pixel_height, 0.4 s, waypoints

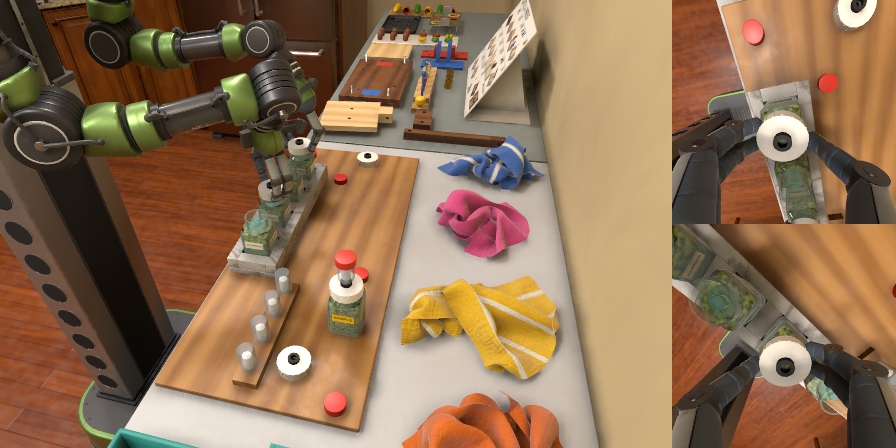R -146 522 778, 0 100 -1, 55 -1 -84, 45, tips 0 -31 145, 12 31 146, -12 32 146. L -99 522 951, -1 100 0, 86 1 -52, 46, tips 0 31 145, 12 -31 146, -12 -31 146. Base. Camera 650, -2 63 78, 100 3 0

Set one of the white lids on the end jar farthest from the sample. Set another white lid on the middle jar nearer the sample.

R271186127500602499485t500511498i500491498m500491499 L299143127499597499485t500488498i500509498m500509498 B500500500
